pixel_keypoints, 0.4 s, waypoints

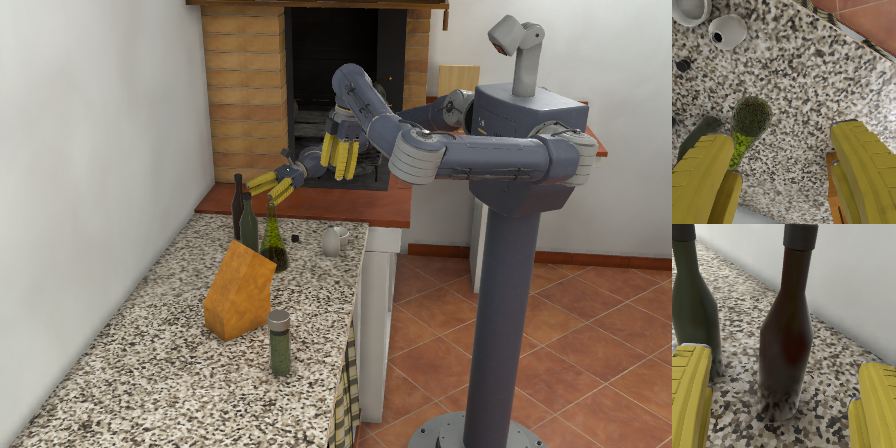R -246 -93 2094, -71 50 -50, -68 -31 66, 91. L 0 -143 1743, -17 87 45, 45 48 -75, 63. Camera 932, 0 -91 -42

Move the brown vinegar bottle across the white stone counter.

R448433499430466500411452496 L507356500505428502493411498
